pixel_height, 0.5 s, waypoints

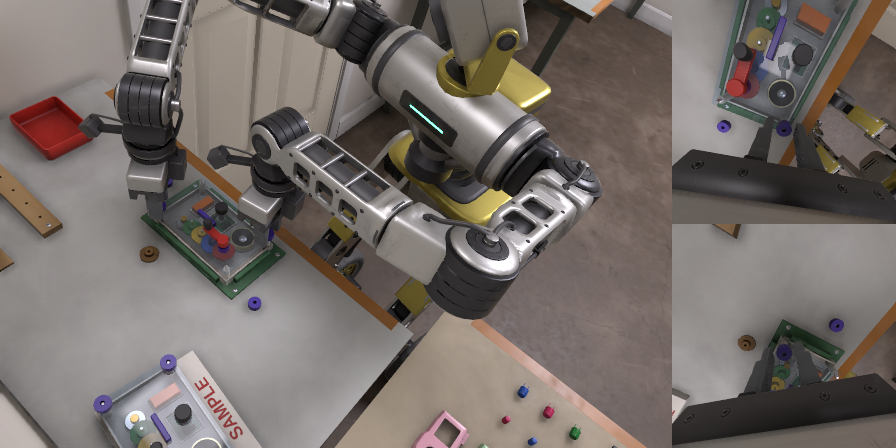R -158 683 528, 0 100 0, -2 0 100, 29. L 17 683 496, 0 100 0, 48 0 88, 29. Base. Camera 737, 15 78 60, 98 -18 0

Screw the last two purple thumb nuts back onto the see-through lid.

R158184080500466500500 L266231080500464500500 B500500500
